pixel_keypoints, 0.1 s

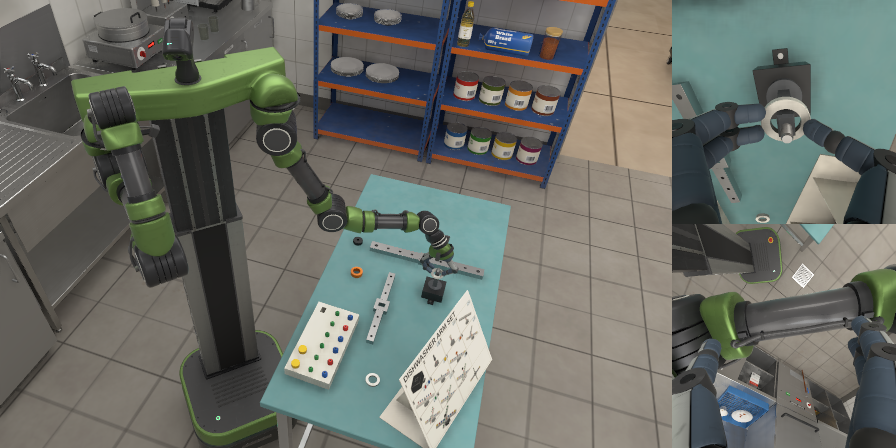R -484 -113 1272, -3 73 68, 42 62 -66, 126, tips 0 -75 146, 12 74 147, -12 74 147. L 380 183 2014, 0 74 68, 87 34 -36, 34, tips 0 26 130, 12 -24 131, -12 -25 132. Base. Camera 2451, 3 -74 -68

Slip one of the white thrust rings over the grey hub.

R284364500 L604540503604576504594570501t500496498i500504499m500503499 B500500500
